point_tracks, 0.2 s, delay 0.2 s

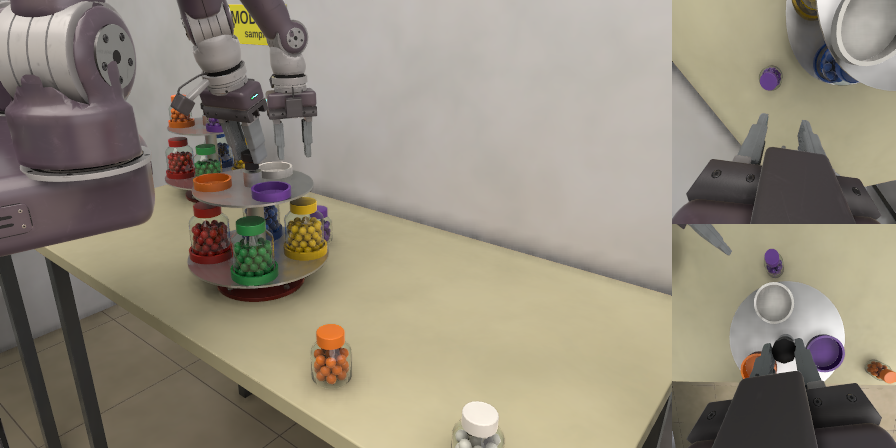R -147 -122 957, 18 78 60, 84 19 -50, 31. L -86 -149 1158, 3 92 38, -98 11 -19, 44. Base. Camera 493, -2 -93 -38
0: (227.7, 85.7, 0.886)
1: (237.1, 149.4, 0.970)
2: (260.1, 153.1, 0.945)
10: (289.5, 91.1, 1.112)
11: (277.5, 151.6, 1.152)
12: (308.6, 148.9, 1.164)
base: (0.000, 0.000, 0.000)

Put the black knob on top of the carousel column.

0: (228.1, 86.7, 0.886)
1: (235.0, 149.9, 0.973)
2: (262.9, 154.5, 0.942)
10: (289.9, 91.3, 1.112)
11: (277.8, 151.8, 1.152)
12: (308.9, 149.1, 1.164)
